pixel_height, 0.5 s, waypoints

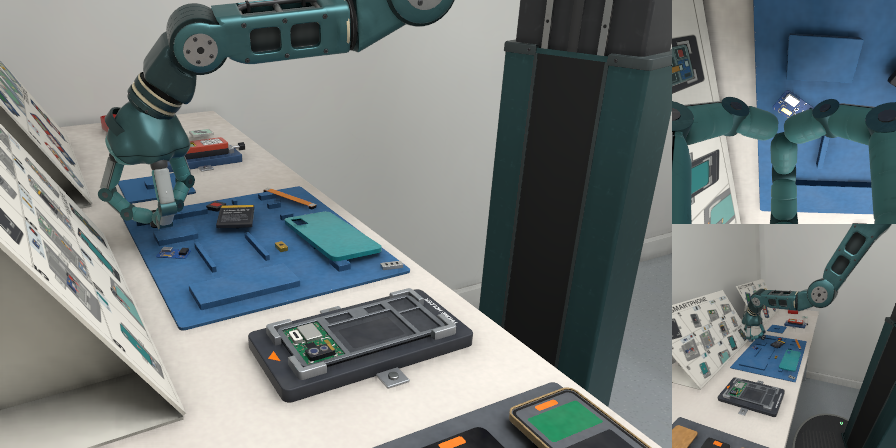R -229 325 744, 0 100 0, 100 0 0, 5, tips 0 -14 134, 8 5 133, -8 5 133. Base. Camera 369, 0 40 92, 100 0 0

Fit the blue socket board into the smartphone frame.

R160230034500504500510t500498503i505503504m495503504 B500500500
